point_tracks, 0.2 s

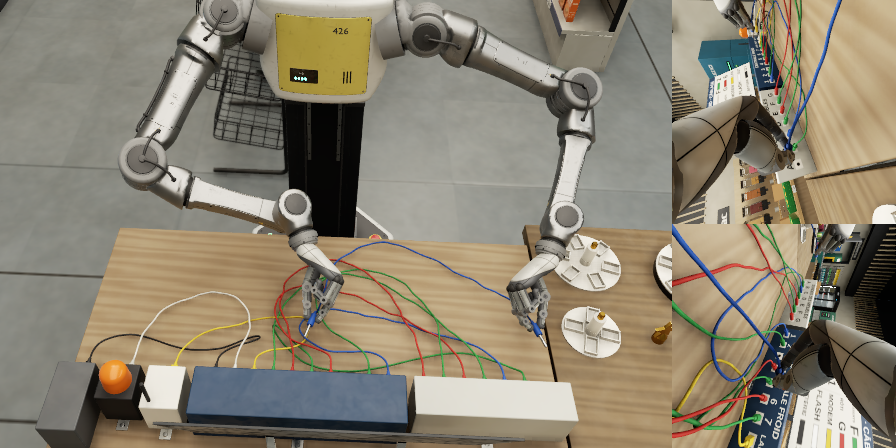R -46 194 1347, -28 96 -10, 95 26 -17, 1, tips 16 38 135, 18 61 137, 7 49 68, -11 46 60. L 425 214 1348, 19 98 -9, 97 -18 19, 0, tips 17 -39 133, 17 -62 134, 7 -49 67, -11 -46 60. Base. Camera 1246, 3 -65 -76
0: (328.9, 259.6, 1.358)
1: (308.8, 312.3, 1.349)
2: (318.0, 315.1, 1.345)
3: (0.016, 0.038, 0.135)
4: (0.018, 0.061, 0.137)
5: (0.007, 0.049, 0.068)
6: (-0.011, 0.046, 0.060)
10: (521.3, 267.8, 1.359)
11: (538.0, 321.9, 1.350)
12: (529.3, 323.9, 1.346)
13: (0.017, -0.039, 0.133)
14: (0.017, -0.062, 0.134)
15: (0.007, -0.049, 0.067)
16: (-0.011, -0.046, 0.060)
base: (0.000, 0.000, 0.000)

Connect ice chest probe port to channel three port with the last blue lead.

0: (342.8, 268.7, 1.346)
1: (328.9, 324.0, 1.334)
2: (338.2, 325.6, 1.332)
3: (0.020, 0.070, 0.121)
4: (0.023, 0.030, 0.122)
5: (0.007, 0.048, 0.068)
10: (533.3, 279.2, 1.344)
11: (544.3, 335.6, 1.332)
12: (535.2, 336.4, 1.330)
13: (0.019, -0.062, 0.124)
14: (0.022, -0.039, 0.124)
